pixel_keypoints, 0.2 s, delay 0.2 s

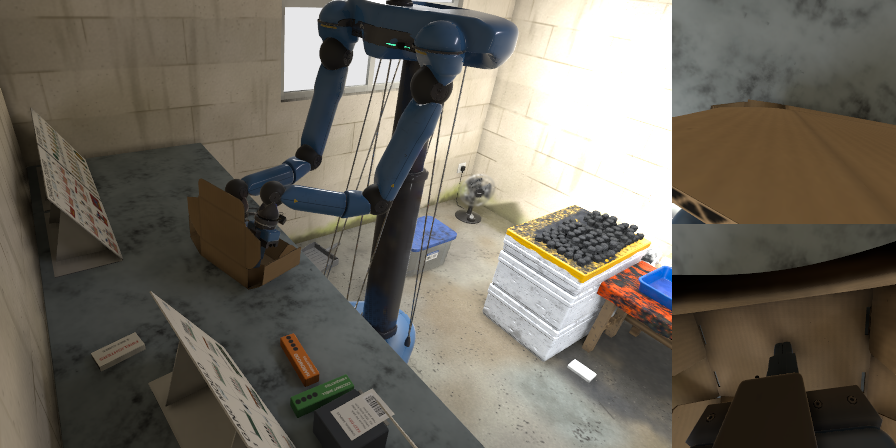R -326 107 1468, -5 95 29, -79 -22 57, 0. L -244 118 1332, -28 92 28, -76 -39 52, 0. Base. Camera 1739, 8 -85 -52

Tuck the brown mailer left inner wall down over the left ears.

R400490494404544493399540497 L428507504418559505422563504 B500500500
